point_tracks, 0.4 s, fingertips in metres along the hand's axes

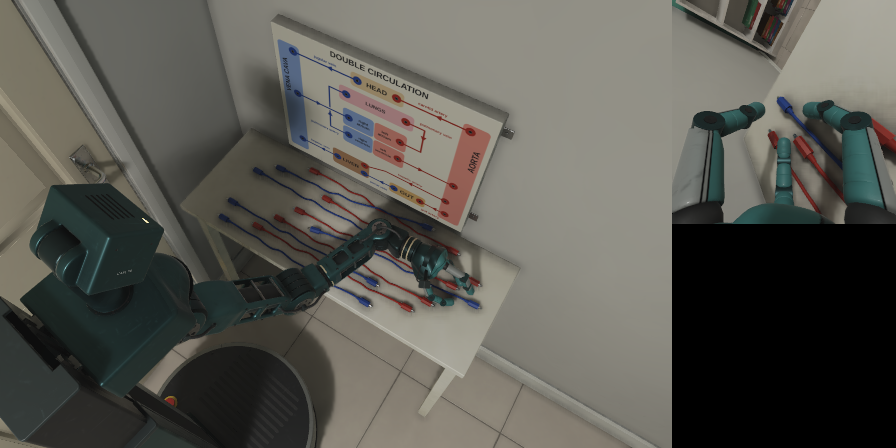R 308 166 1305, 71 65 27, -47 15 87, 52, tips 0 -34 153, 30 17 152, -30 17 152. Base. Camera 1262, -2 -50 -87
0: (426.3, 259.1, 1.272)
1: (468.0, 288.8, 1.274)
2: (448.5, 290.0, 1.336)
3 thumb: (0.000, -0.034, 0.153)
4 index: (0.030, 0.017, 0.152)
5 middle: (-0.030, 0.017, 0.152)
base: (0.000, 0.000, 0.000)

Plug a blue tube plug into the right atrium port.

0: (430.9, 263.2, 1.275)
1: (468.5, 293.0, 1.289)
2: (456.5, 293.7, 1.327)
3 thumb: (0.000, -0.018, 0.153)
4 index: (0.017, 0.010, 0.152)
5 middle: (-0.017, 0.010, 0.152)
